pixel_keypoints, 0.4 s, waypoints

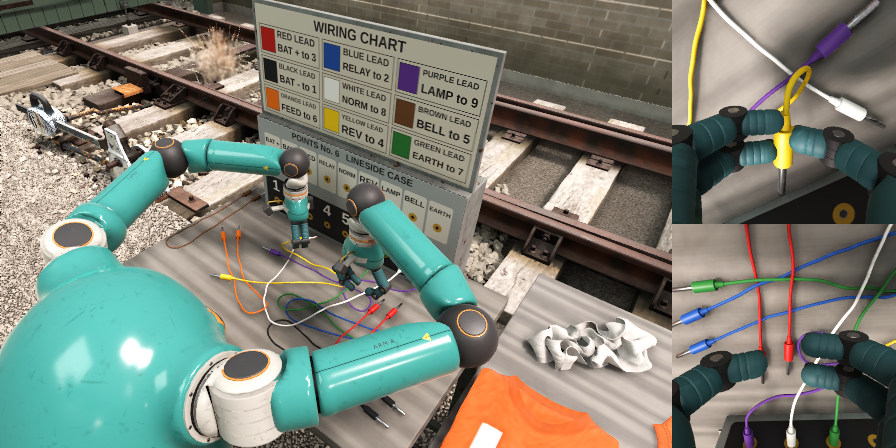R 55 144 1006, 0 79 61, -79 -38 49, 21, tips 0 -20 129, 12 19 131, -12 19 131. L -100 46 1223, -2 80 60, -26 -58 77, 4, tips 0 12 130, 12 -8 130, -12 -11 131. Base. Camera 1705, 1 -79 -62

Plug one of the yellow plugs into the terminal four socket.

R526535500531603502518592498t500500501i500500500m500500499 L471467523469520519473524527t500476480i500519486m500521486 B499500500
